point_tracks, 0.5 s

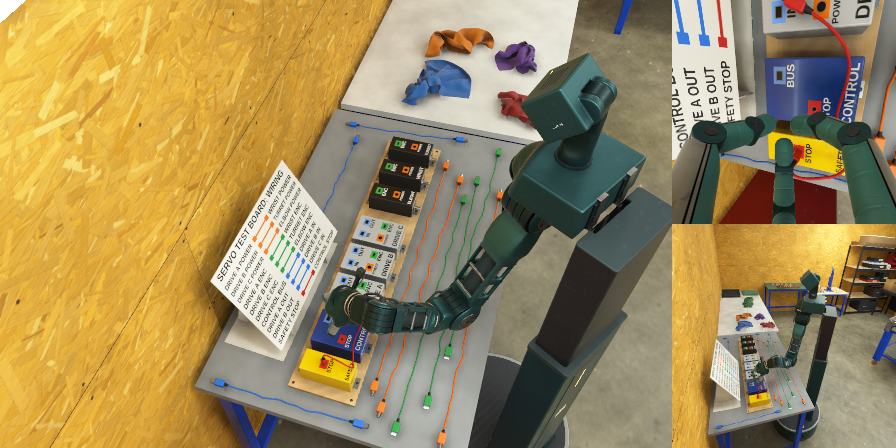R -1 239 1583, -22 40 89, 60 77 -20, 17, tips 0 -18 151, 14 8 150, -14 8 150. Base. Camera 1556, -5 -62 -78
0: (345.9, 304.4, 1.476)
1: (330.3, 311.9, 1.587)
2: (339.0, 323.6, 1.579)
3: (0.000, -0.018, 0.151)
4: (0.014, 0.008, 0.150)
5: (-0.014, 0.008, 0.150)
base: (0.000, 0.000, 0.000)

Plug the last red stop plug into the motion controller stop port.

0: (378.4, 296.3, 1.568)
1: (350.0, 287.1, 1.669)
2: (359.1, 301.0, 1.679)
3: (0.000, -0.022, 0.153)
4: (0.019, 0.011, 0.152)
5: (-0.019, 0.011, 0.152)
